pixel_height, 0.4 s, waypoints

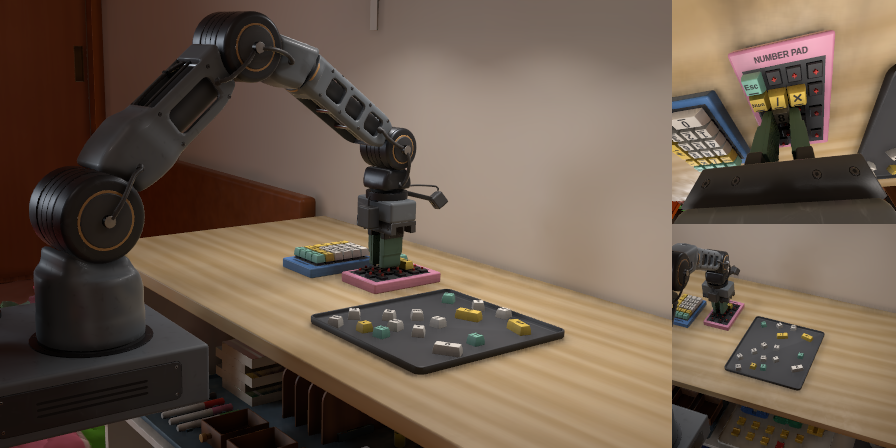R 88 366 1462, 0 100 0, 57 0 -82, 17. Base. Camera 407, 0 21 98, 100 -2 0

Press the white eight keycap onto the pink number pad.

R384261033500500500492 B500500500
